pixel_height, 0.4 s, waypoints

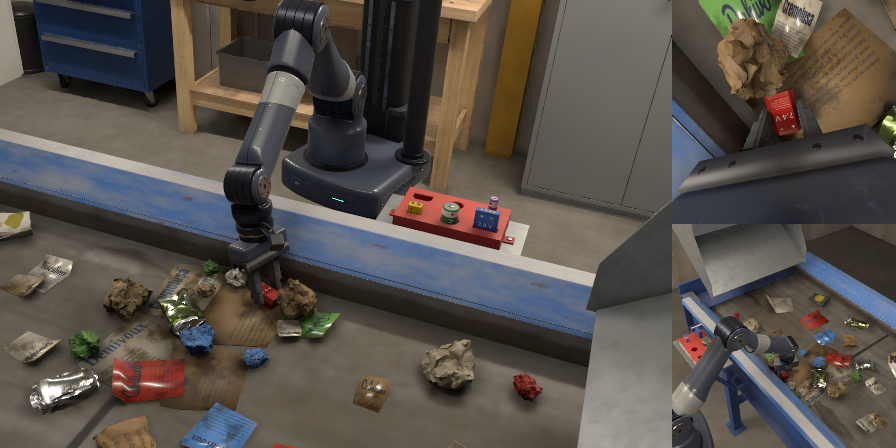R -86 895 1145, 17 98 -14, -65 0 -76, 37. Camera 914, 3 54 84, 100 -5 0

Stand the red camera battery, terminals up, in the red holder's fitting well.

R266283040500500500490
